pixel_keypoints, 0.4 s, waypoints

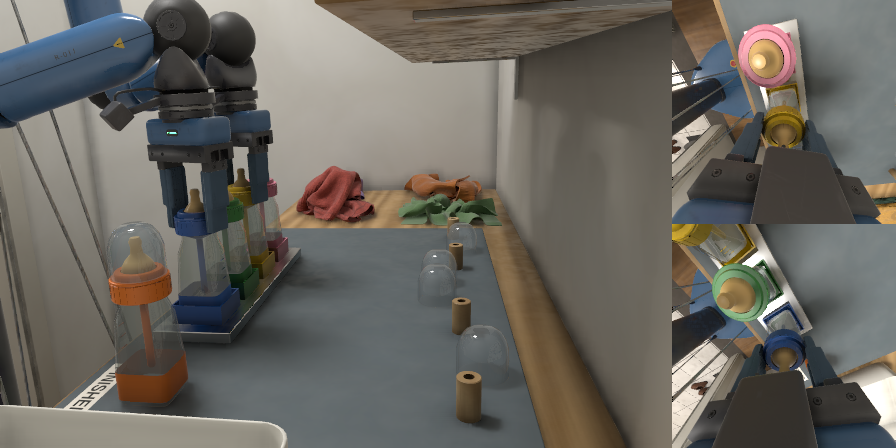R -171 -7 698, 4 97 24, 85 9 -52, 55. L -142 -47 859, 5 97 24, 85 9 -52, 55. Base. Camera 306, -5 -97 -24

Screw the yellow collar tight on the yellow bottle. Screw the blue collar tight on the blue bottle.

R351348501364485521359505479 L400336501407463483407449517 B500500500
